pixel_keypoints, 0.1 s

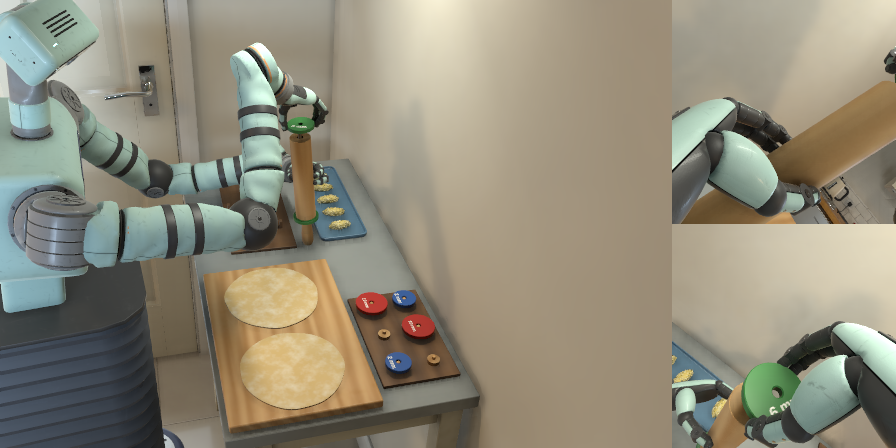R -72 -206 1481, -6 61 79, 93 -24 26, 51, tips 13 7 105, 17 71 106, 4 71 105. L -69 -101 1577, -11 32 -94, -99 -2 10, 39, tips 14 -13 105, 18 -64 105, 3 -64 106. Base. Camera 979, 3 -83 -56

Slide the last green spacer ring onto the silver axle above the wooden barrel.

R463281507449351508475344505t500514499i500491500m500494499 L475410501457430501478430502t501475494i499514497m500509498
